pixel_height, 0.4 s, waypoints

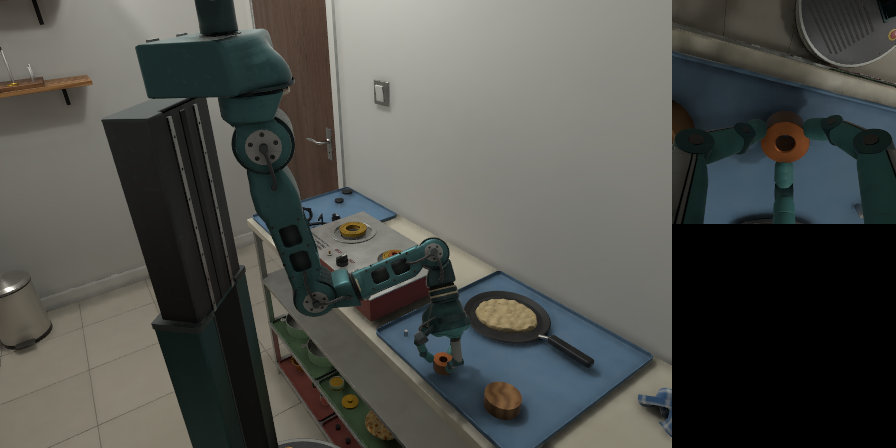R 190 742 758, 0 100 0, -27 0 96, 38, tips 0 -26 152, 24 14 152, -24 14 152. Base. Camera 789, -3 46 89, 100 7 0

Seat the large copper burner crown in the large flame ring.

R444337105500500500485t500513494i485491493m515491493 B500500500
